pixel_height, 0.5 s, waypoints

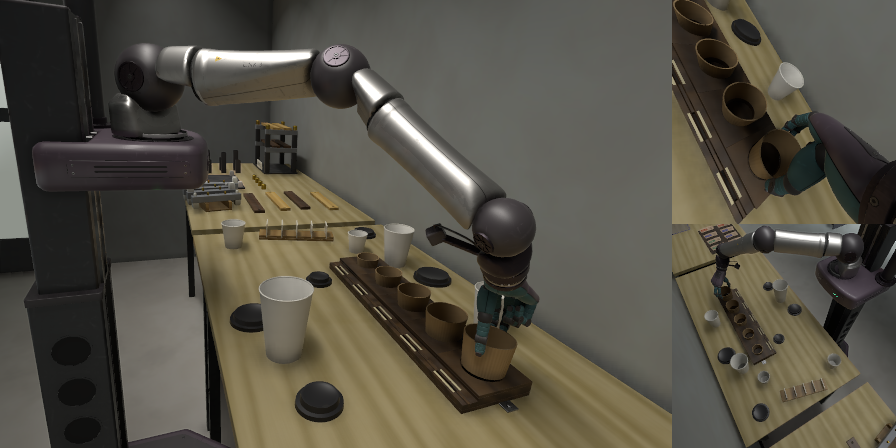R 281 364 585, -3 100 -8, 62 8 78, 75, tips 15 2 125, 24 92 125, 7 93 125, -10 42 57, -22 42 52. Base. Camera 448, 2 30 95, 100 -7 0

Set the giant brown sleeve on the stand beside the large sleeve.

R488338080504500496486t500506500i499497501m500497501r500499500l501499501 B500500500
